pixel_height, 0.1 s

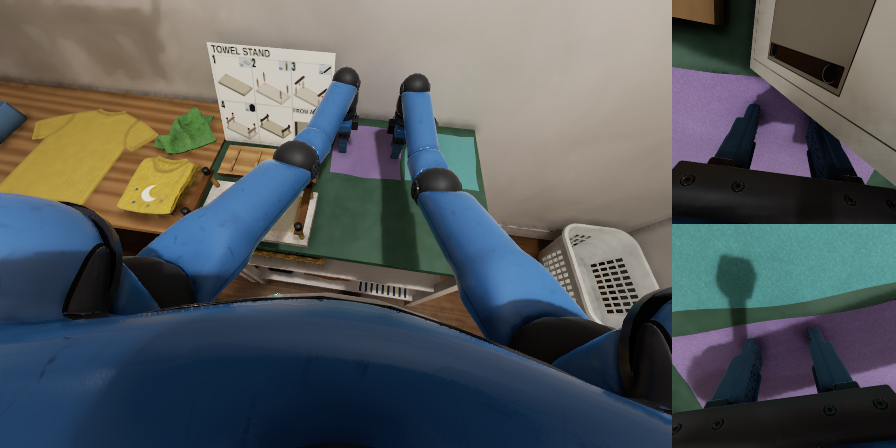R 215 615 601, -1 100 0, -15 0 -99, 48. L 28 615 629, 0 100 0, 14 0 99, 49. Base. Head 8 64. Camera 631, 0 90 44, 100 0 0

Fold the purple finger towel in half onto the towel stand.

R394148015 L343143014 B500500500
